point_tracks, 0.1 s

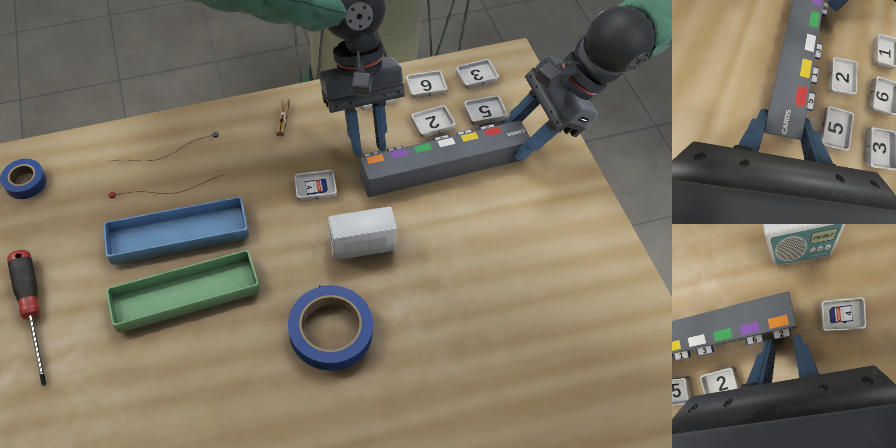R 49 -120 1175, 13 83 54, -96 23 -14, 27. L 273 -129 1192, -54 59 60, -28 -80 53, 44. Camera 1779, -1 -55 -84
0: (359.0, 67.8, 1.111)
1: (382.7, 139.7, 1.179)
2: (352.8, 146.5, 1.172)
10: (571.9, 83.5, 1.120)
11: (506.5, 122.8, 1.209)
12: (523.2, 154.1, 1.175)

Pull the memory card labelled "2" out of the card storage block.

0: (359.9, 70.9, 1.108)
1: (383.5, 142.9, 1.176)
2: (353.6, 149.8, 1.169)
10: (571.8, 83.8, 1.120)
11: (507.8, 125.5, 1.207)
12: (521.8, 151.7, 1.179)
